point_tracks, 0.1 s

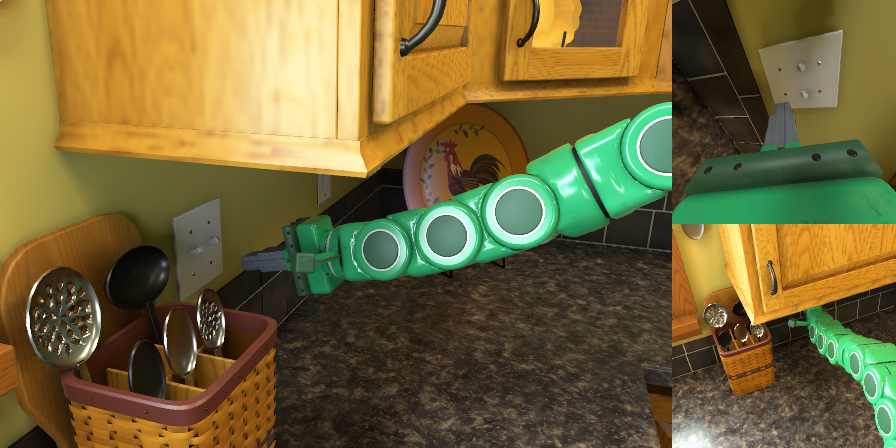R -115 51 851, -88 10 47, -22 -96 -19, 0. Camera 532, 1 -95 -30
0: (328.0, 252.7, 0.795)
1: (254.6, 266.5, 0.853)
2: (251.1, 252.9, 0.849)

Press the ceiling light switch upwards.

0: (360.0, 254.4, 0.775)
1: (289.4, 288.9, 0.837)
2: (276.1, 247.8, 0.828)
